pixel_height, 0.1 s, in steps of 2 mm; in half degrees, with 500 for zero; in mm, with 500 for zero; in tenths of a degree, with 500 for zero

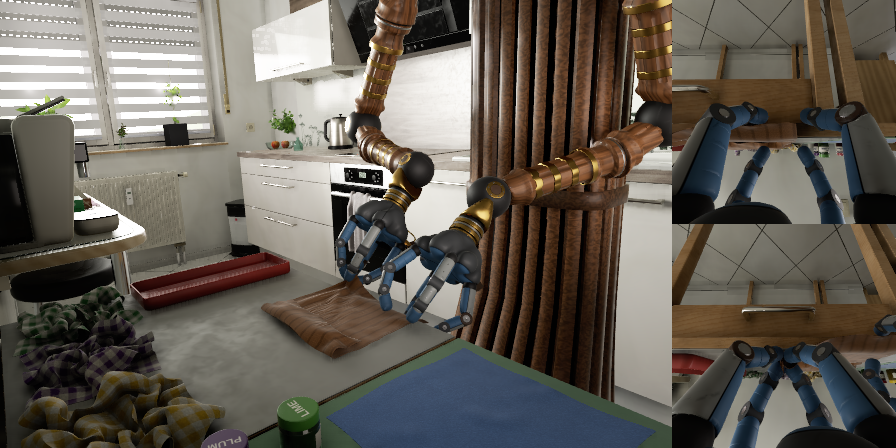R 13 315 908, -57 71 -41, 1 -50 -87, 9, tips 0 -15 177, 13 0 176, 0 14 175, -8 0 173. L 112 339 744, -62 64 -46, 78 54 -30, 69, tips 0 45 179, 44 0 179, 0 -44 179, -44 0 179. Base. Camera 1100, -1 22 98, 100 5 0

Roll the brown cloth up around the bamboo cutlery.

R349275392500500500491t500508496i488500493m501491494r506500497 L410314382500500500495t500498499i497500499m500503500r503500499 B500500500
